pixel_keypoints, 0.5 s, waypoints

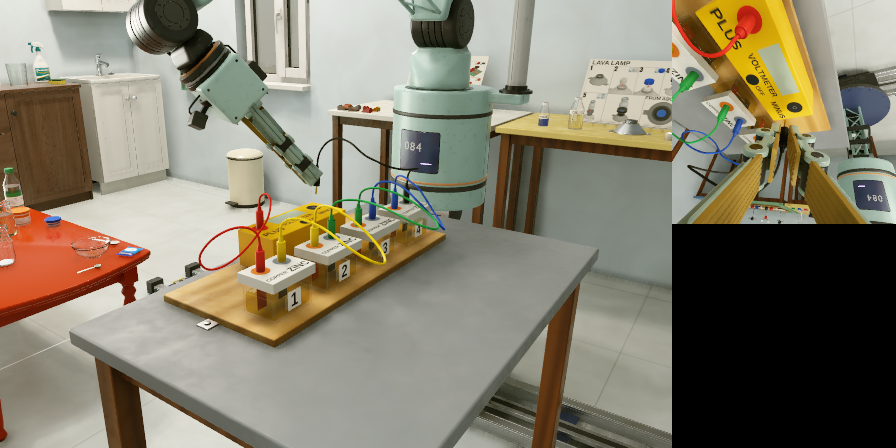R -54 -96 1016, 62 62 49, -43 -26 87, 11. Camera 388, 0 -95 -32

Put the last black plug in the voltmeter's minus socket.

R418370513468436519464432509
